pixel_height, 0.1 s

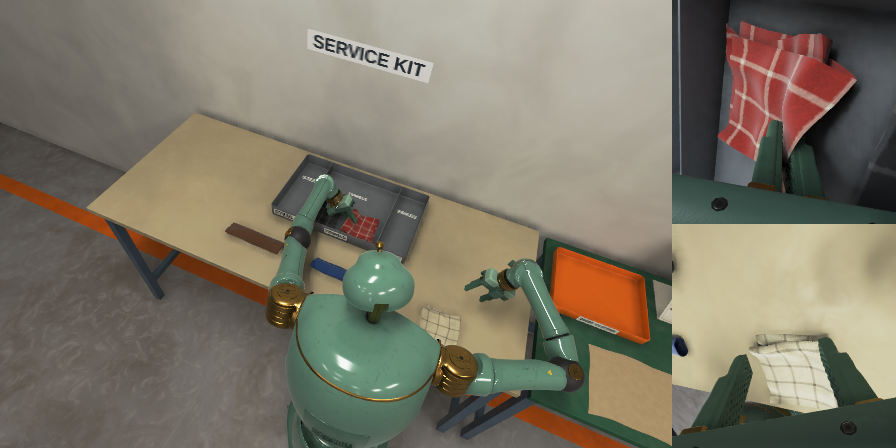R 559 1155 637, -41 90 14, 83 44 -35, 59. L 156 1257 1019, 62 75 -23, -69 66 30, 5. Base. Camera 1287, 5 78 62, 100 -7 0

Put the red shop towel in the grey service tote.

R475292132 L353219031500500501514 B500500500
